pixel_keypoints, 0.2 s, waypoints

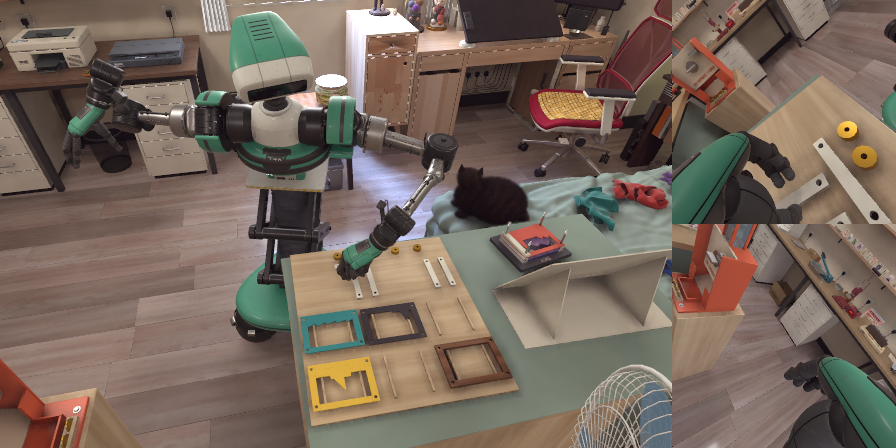R -655 -188 1147, 0 75 66, -72 46 -52, 96, tips 15 -12 123, 21 106 124, 4 106 125, -13 107 122, -28 104 102. L 54 140 1178, 0 75 66, 99 -11 13, 24, tips 15 -27 125, 24 -67 125, 7 -66 125, -10 -40 66, -21 -39 60. Base. Camera 925, 0 -75 -66

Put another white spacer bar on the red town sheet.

R245336500283385500240409500t500500500 L519534510527577510508580509t500500500i500500501m500499500r500500500l500500500 B500500500
